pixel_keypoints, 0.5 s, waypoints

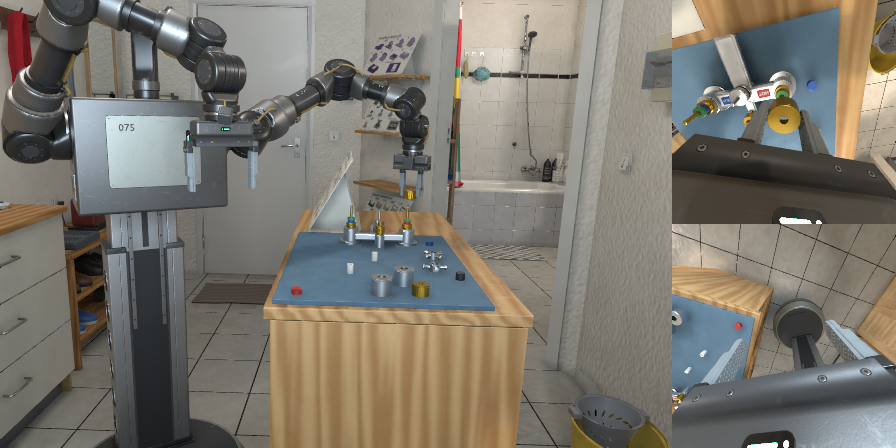R -221 -78 1037, -3 98 21, -87 8 -49, 110. L 238 -100 1696, -3 98 21, 90 11 -42, 41. Base. Camera 1292, 3 -98 -21

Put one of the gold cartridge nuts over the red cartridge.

R385346500 L573401498579459500564456497 B500500500
